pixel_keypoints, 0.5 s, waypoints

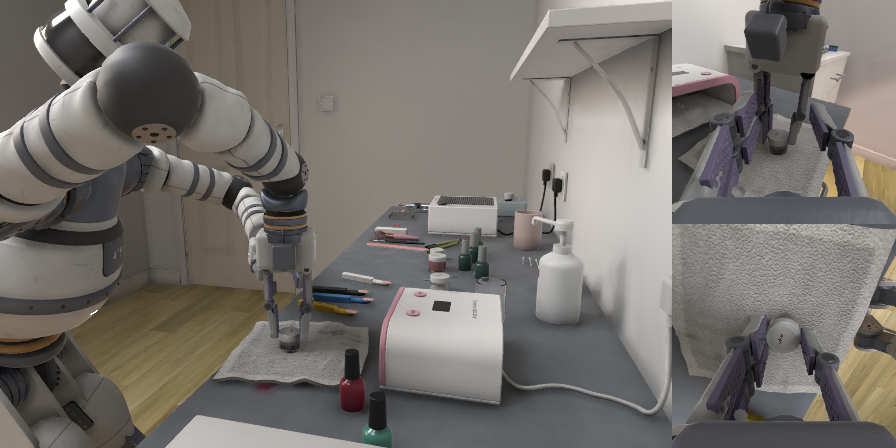R -71 153 748, 1 98 20, -100 1 0, 32. L -92 79 808, 23 20 -95, -97 -3 -24, 50. Camera 1096, -2 -98 -21

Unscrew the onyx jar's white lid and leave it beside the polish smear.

R450519496466634496439635496
